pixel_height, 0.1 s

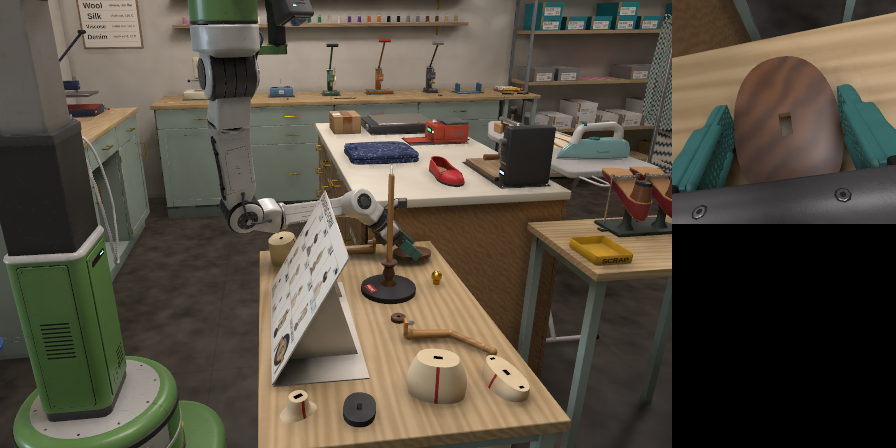R 221 620 1430, 73 68 9, 12 0 -99, 79. Base. Camera 654, 0 35 94, 100 1 0

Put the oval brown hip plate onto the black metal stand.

R412233082500501500490 B500500500
